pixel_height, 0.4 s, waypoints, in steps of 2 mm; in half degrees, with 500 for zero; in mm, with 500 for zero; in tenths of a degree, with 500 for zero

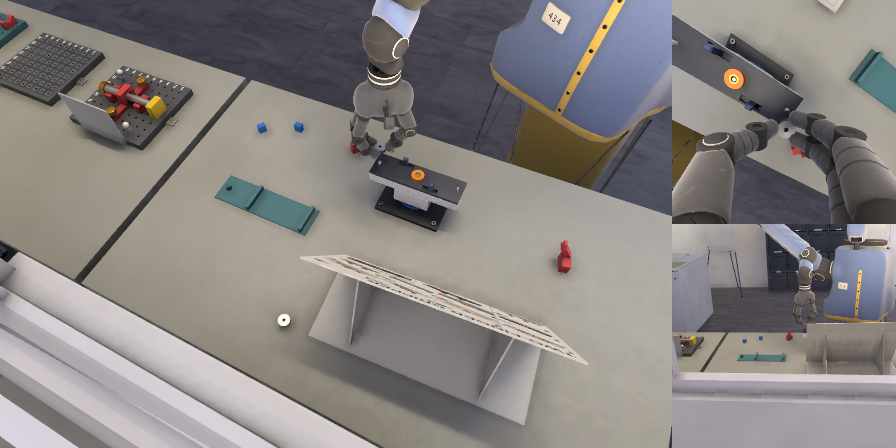R 50 756 657, 0 100 0, -100 0 -2, 13, tips 0 -19 176, 15 15 178, -15 18 177. Base. Camera 1746, -5 85 52, 100 6 0

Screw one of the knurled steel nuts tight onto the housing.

R380146492499497501487t500510497i500493498m500493498 B500500500
